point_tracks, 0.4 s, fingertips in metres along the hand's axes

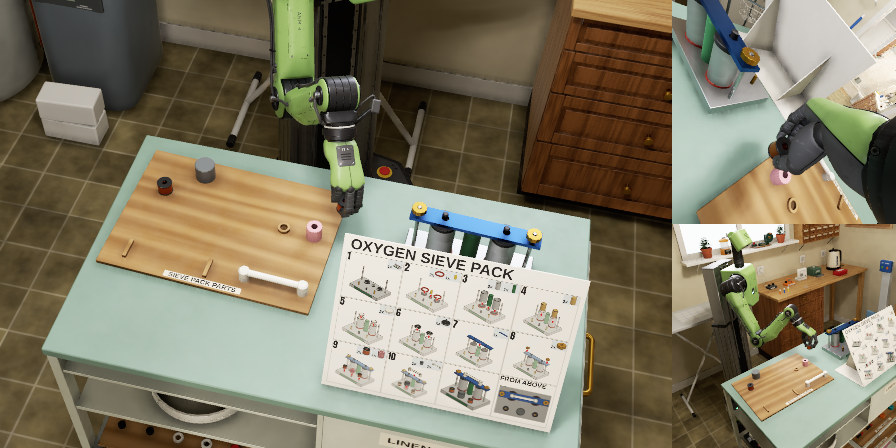R 17 -44 1831, -15 64 75, 26 76 -60, 22, tips 15 29 124, 24 67 125, 6 65 125, -11 43 56. Base. Camera 1500, 4 -63 -78
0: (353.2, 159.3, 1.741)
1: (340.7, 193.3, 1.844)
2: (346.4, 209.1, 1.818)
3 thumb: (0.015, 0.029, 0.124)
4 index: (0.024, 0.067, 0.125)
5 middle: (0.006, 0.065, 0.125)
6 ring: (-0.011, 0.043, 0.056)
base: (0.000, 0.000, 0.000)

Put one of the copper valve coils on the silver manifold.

0: (395.5, 179.5, 1.694)
1: (380.5, 217.5, 1.790)
2: (387.4, 227.7, 1.775)
3 thumb: (0.016, 0.043, 0.120)
4 index: (0.023, 0.059, 0.123)
5 middle: (0.006, 0.060, 0.123)
6 ring: (-0.010, 0.043, 0.056)
